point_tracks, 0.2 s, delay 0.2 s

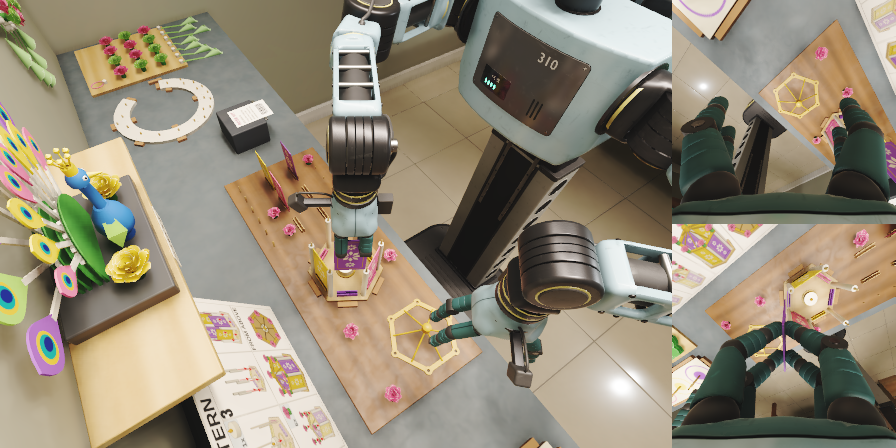R 26 31 608, 0 55 83, -2 -83 55, 0, tips 18 -7 131, 19 6 132, -19 7 131, -19 -6 131. L 213 163 540, 0 56 83, -98 -15 10, 112, tips 19 66 131, 19 -66 131, -19 -66 131, -19 66 131. Base. Camera 789, 0 -56 -83
0: (353.5, 197.8, 0.508)
1: (350.8, 247.4, 0.603)
2: (350.4, 236.9, 0.614)
3: (0.018, -0.007, 0.131)
4: (0.019, 0.006, 0.132)
5: (-0.019, 0.007, 0.131)
6: (-0.019, -0.006, 0.131)
10: (514.3, 303.6, 0.441)
11: (435.4, 326.7, 0.547)
12: (527.7, 342.6, 0.534)
13: (0.019, 0.066, 0.131)
14: (0.019, -0.066, 0.131)
15: (-0.019, -0.066, 0.131)
16: (-0.019, 0.066, 0.131)
base: (0.000, 0.000, 0.000)

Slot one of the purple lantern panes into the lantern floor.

0: (353.5, 212.0, 0.528)
1: (350.6, 258.4, 0.622)
2: (349.9, 248.1, 0.633)
3: (0.018, 0.003, 0.126)
4: (0.019, -0.011, 0.123)
5: (-0.019, -0.007, 0.123)
6: (-0.019, 0.011, 0.122)
10: (513.5, 302.9, 0.441)
11: (434.9, 326.2, 0.547)
12: (527.1, 342.0, 0.534)
